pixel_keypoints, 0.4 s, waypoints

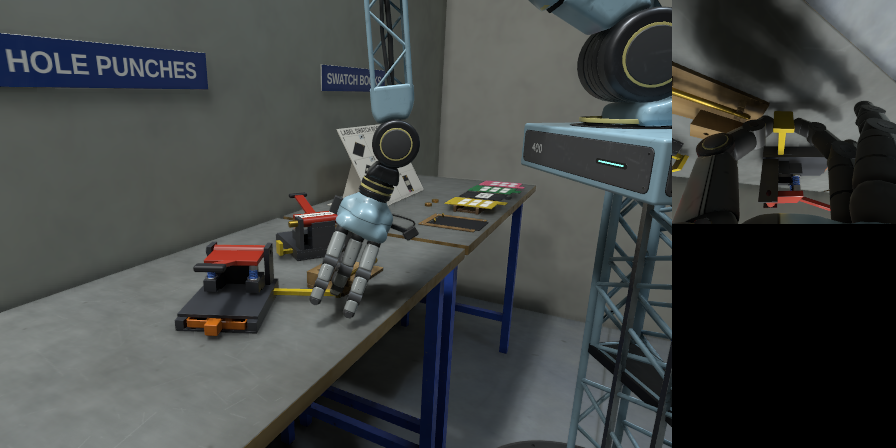R 5 108 876, -36 90 24, -8 23 -97, 21, tips 0 -24 175, 30 100 175, 0 20 177, -30 100 175. Base. Camera 378, -1 -96 -26

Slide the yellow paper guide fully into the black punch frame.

R504499503482580495481587511t500526490i500500500m500462481r500500500 B500500500
